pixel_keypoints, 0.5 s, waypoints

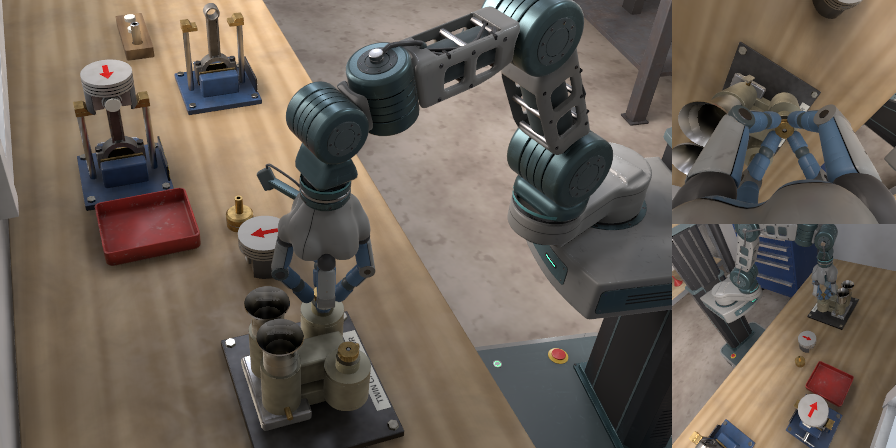R -18 87 1038, -3 75 66, 100 -3 8, 20, tips 0 -19 157, 20 0 157, 0 20 157, -19 0 157. Camera 875, 3 -76 -65

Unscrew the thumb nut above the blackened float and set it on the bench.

R488489497465592499507596495t500492500i507500500m500506500r492500501
